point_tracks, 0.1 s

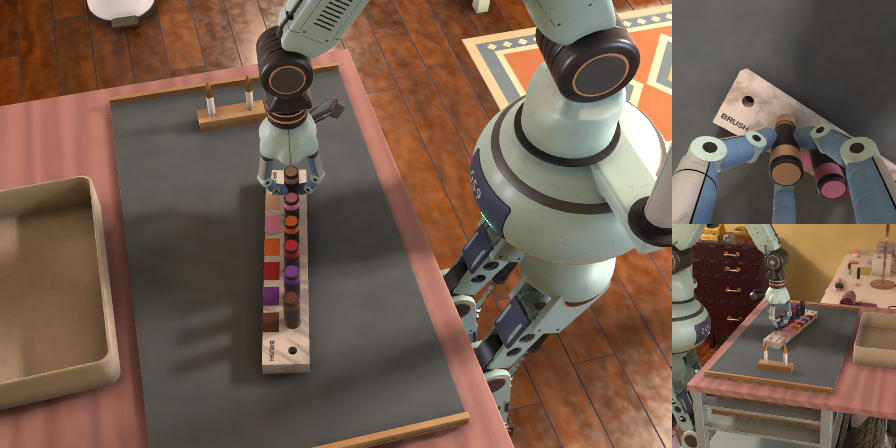R -72 -66 1298, -1 61 79, 10 79 -61, 16, tips 0 -15 146, 15 9 146, -13 8 146. Base. Camera 1073, 2 -61 -79
0: (287.0, 128.9, 1.203)
1: (288.9, 173.2, 1.309)
2: (290.5, 190.5, 1.287)
3: (0.000, -0.015, 0.146)
4: (0.015, 0.009, 0.146)
5: (-0.013, 0.008, 0.146)
base: (0.000, 0.000, 0.000)

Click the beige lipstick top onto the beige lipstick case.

0: (287.4, 131.4, 1.207)
1: (289.2, 174.9, 1.314)
2: (290.9, 193.1, 1.290)
3: (0.000, 0.011, 0.130)
4: (-0.017, -0.011, 0.120)
5: (0.018, -0.011, 0.121)
